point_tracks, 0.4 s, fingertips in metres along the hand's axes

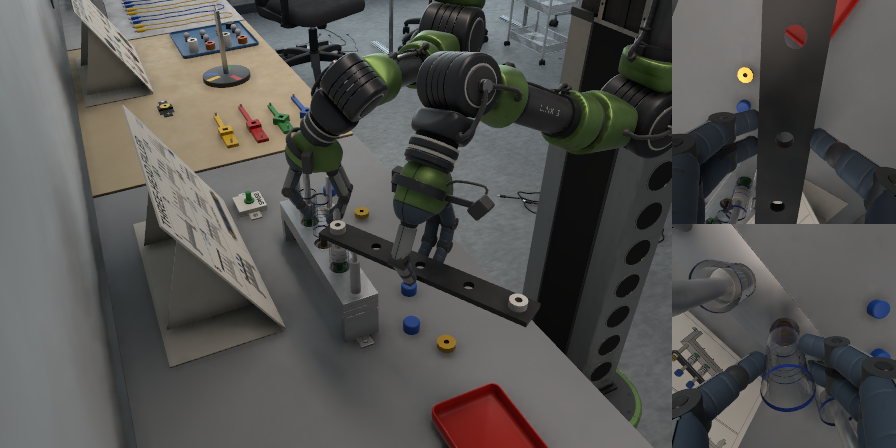R -26 -20 1037, 7 81 58, 97 7 -22, 25, tips 0 -22 145, 12 20 147, -12 20 147. L 111 52 810, 5 80 59, -61 50 -62, 35, tips 0 27 145, 12 -25 146, -12 -25 146. Base. Camera 1549, -5 -80 -59
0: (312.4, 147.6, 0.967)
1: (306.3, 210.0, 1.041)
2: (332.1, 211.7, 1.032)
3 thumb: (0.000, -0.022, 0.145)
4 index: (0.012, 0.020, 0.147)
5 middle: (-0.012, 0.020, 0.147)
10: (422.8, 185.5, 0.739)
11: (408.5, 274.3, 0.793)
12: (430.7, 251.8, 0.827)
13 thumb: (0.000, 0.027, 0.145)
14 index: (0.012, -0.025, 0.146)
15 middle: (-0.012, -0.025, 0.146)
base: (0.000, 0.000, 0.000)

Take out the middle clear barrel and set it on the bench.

0: (319.4, 139.8, 0.961)
1: (317.2, 203.3, 1.035)
2: (334.4, 204.4, 1.028)
3 thumb: (0.000, -0.018, 0.144)
4 index: (0.012, 0.015, 0.146)
5 middle: (-0.012, 0.017, 0.146)
10: (422.8, 185.1, 0.738)
11: (411.6, 270.8, 0.797)
12: (427.8, 254.4, 0.822)
13 thumb: (0.000, 0.015, 0.141)
14 index: (0.012, -0.016, 0.144)
15 middle: (-0.012, -0.015, 0.144)
base: (0.000, 0.000, 0.001)
